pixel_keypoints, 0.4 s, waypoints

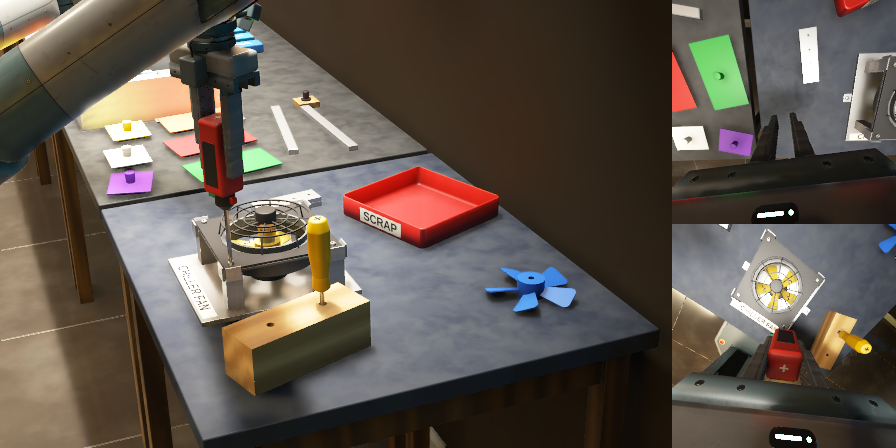R -157 -83 1486, 4 91 41, 73 26 -63, 42. L -225 -147 1869, 3 91 42, 46 36 -81, 22. Base. Camera 777, -3 -91 -42

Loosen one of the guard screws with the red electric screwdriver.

R380293502374412500399424505 L364271500 B500500500
